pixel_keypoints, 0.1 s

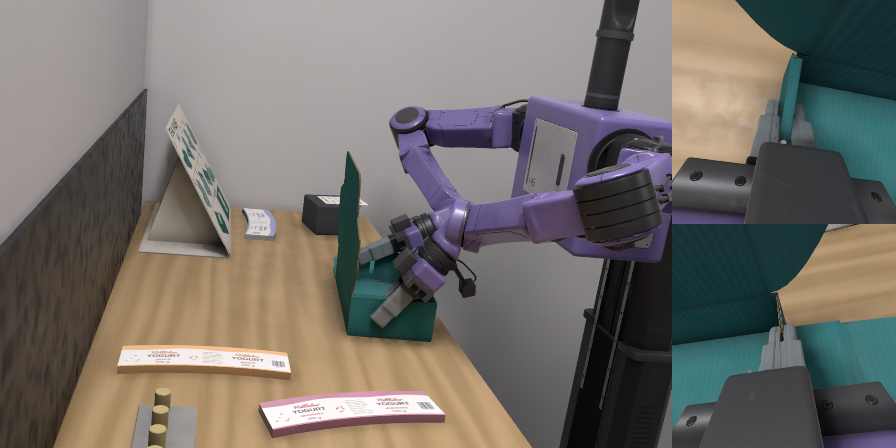R 55 65 1568, -93 37 0, -10 -26 96, 2. L 75 153 1295, -68 72 15, -7 -27 96, 13. Base. Camera 507, 11 -96 -25

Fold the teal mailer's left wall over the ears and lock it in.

R578518502524551506523548502 L590563499541635496542644500 B500500500
